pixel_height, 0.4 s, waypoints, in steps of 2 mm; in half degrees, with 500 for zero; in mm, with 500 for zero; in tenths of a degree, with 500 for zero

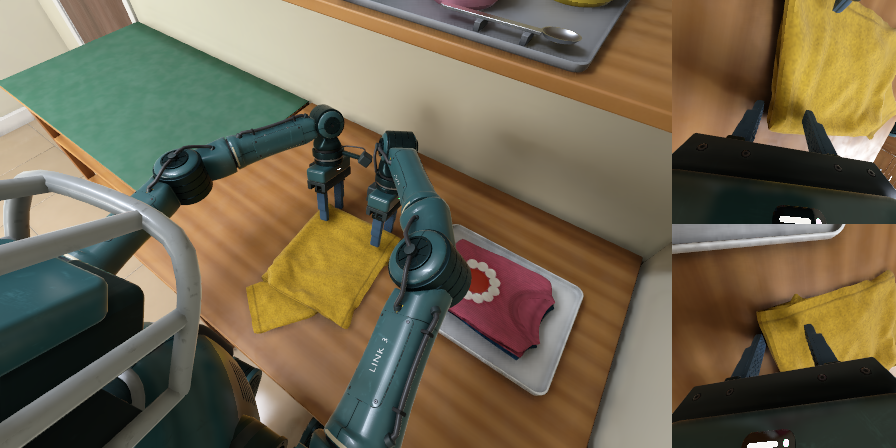R 97 654 452, -8 95 -31, -53 -31 -79, 55. L -17 654 524, 4 93 -38, -52 -30 -80, 55. Base. Camera 1492, -1 81 59, 100 1 0

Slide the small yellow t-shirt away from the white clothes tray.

R383224432506498497500 L331200432506498497500
